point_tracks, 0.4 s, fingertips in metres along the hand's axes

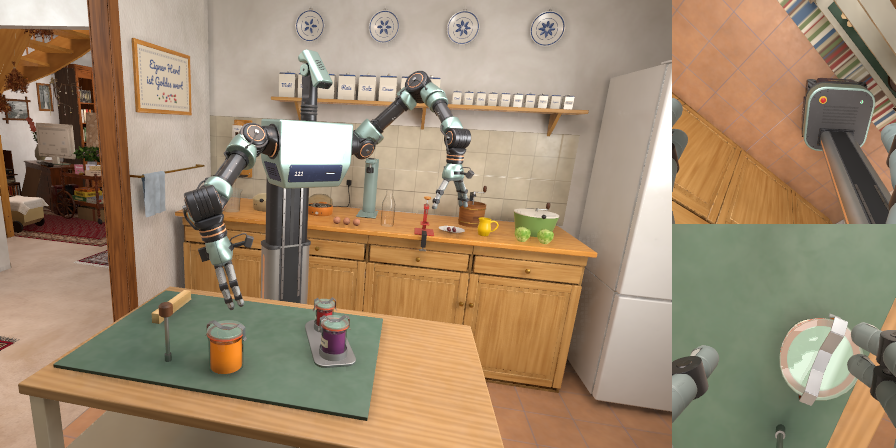R -249 169 1007, 23 93 30, 25 24 -94, 88, tips 0 -53 146, 12 52 147, -12 51 147. L 413 -73 1491, -5 97 23, -84 8 -54, 126, tips 0 75 145, 12 -74 147, -12 -74 147. Base. Camera 604, 5 -97 -24
0: (218.2, 247.3, 0.972)
1: (233.3, 283.3, 1.058)
2: (233.9, 300.8, 0.957)
3 thumb: (0.000, -0.053, 0.146)
4 index: (0.012, 0.052, 0.147)
5 middle: (-0.012, 0.051, 0.147)
10: (452.5, 169.9, 1.463)
11: (434.3, 204.1, 1.452)
12: (462.1, 201.8, 1.530)
13 thumb: (0.000, 0.075, 0.145)
14 index: (0.012, -0.074, 0.147)
15 middle: (-0.012, -0.074, 0.147)
base: (0.000, 0.000, 0.000)

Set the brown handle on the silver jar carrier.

0: (193.4, 242.2, 0.956)
1: (198.1, 280.5, 1.039)
2: (208.0, 296.8, 0.949)
10: (452.6, 169.9, 1.463)
11: (434.4, 204.1, 1.452)
12: (462.2, 201.8, 1.530)
